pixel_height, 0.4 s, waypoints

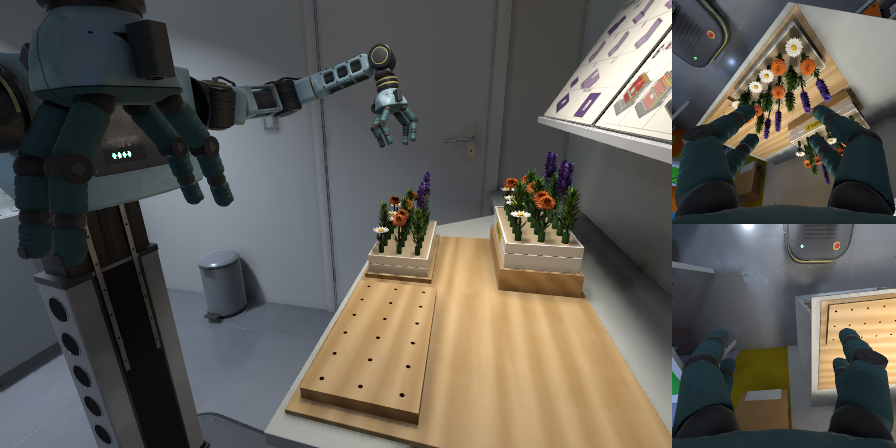R -152 66 259, 0 100 0, 42 0 91, 112, tips 19 -66 131, 19 66 131, -19 66 131, -19 -66 131. L 163 93 984, 13 95 -27, 90 0 44, 59, tips 19 38 131, 19 -38 131, -19 -37 131, -19 37 131. Base. Camera 413, -2 32 95, 100 6 0

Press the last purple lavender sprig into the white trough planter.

R144210346500500500500t500500500i500500500r500500500 L391134329501500500501t500501500i500500500m500501500r500499500 B500500500
